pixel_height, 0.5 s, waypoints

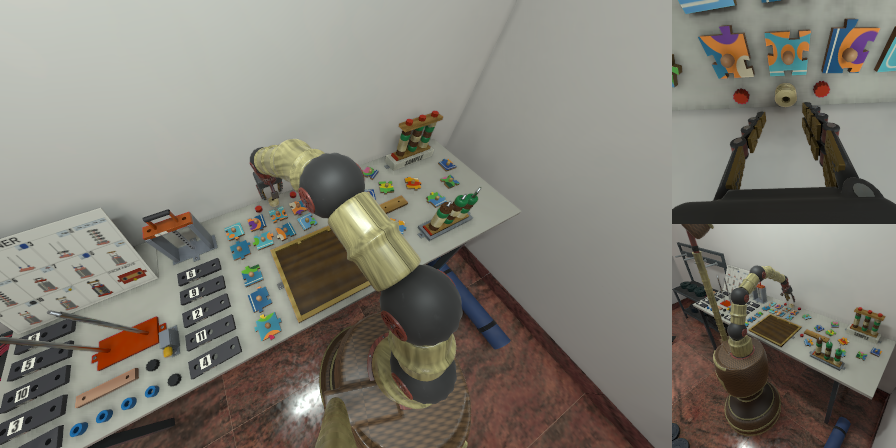R -276 729 657, -18 91 36, -89 0 -46, 60. Base. Head -9 56. Camera 826, 0 83 56, 100 -1 0

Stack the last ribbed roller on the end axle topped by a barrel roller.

R269190095501499501500 B500500500
